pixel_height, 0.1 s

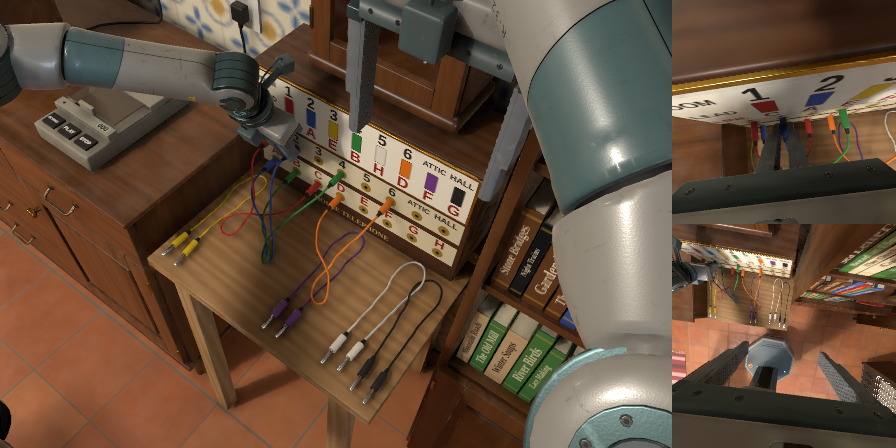R 90 366 372, 0 100 0, 80 0 -60, 128. L -69 779 776, 26 90 35, 80 0 -59, 11. Base. Camera 917, 2 79 61, 100 -3 0

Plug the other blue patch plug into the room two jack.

R423147550500500500500 L289148138502500498489 B500500500
